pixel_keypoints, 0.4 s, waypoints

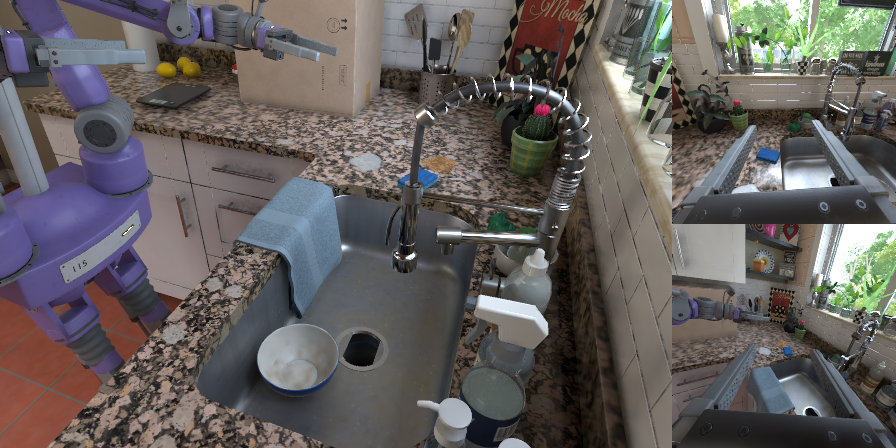R -290 -237 605, 78 -22 58, 61 41 -68, 80. L -27 -357 919, 89 37 -26, -41 43 -80, 80. Camera 722, 0 -82 -57

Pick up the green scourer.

R185239500280234500301250500 L491273491527318495549301488
